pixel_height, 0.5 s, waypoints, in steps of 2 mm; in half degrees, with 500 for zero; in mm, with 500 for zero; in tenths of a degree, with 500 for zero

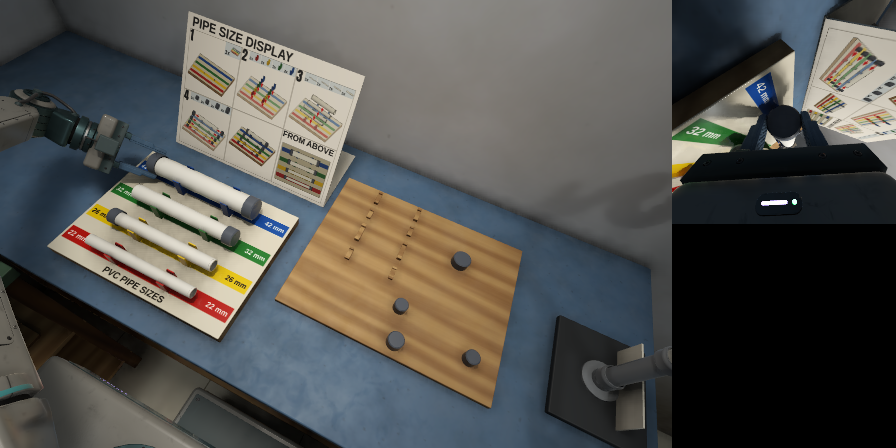R -345 629 553, 81 58 5, 35 -56 75, 47. Base. Camera 1493, 8 83 55, 100 -9 0

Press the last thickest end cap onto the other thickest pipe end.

R160164432500500500490 B500500500
